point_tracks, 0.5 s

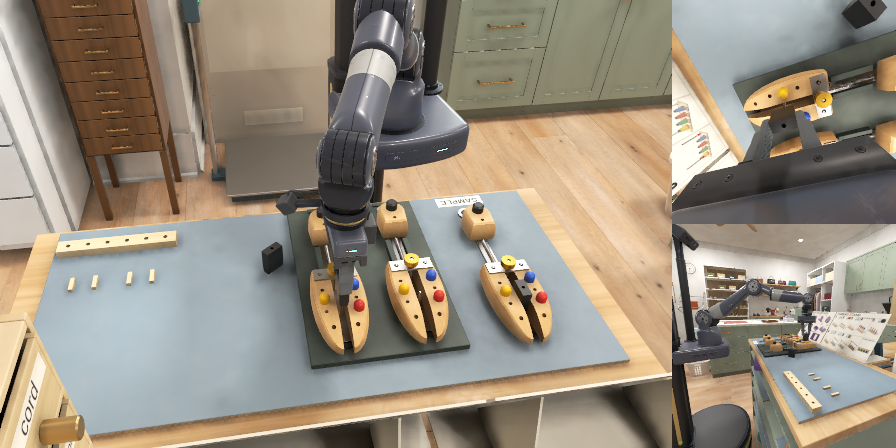R 11 83 908, -1 77 64, -16 -64 76, 35. Base. Camera 766, 1 -77 -64
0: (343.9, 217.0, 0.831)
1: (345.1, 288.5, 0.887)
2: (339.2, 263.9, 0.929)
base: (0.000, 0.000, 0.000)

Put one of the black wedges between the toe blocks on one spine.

0: (343.3, 218.7, 0.833)
1: (344.2, 288.7, 0.891)
2: (338.9, 266.6, 0.929)
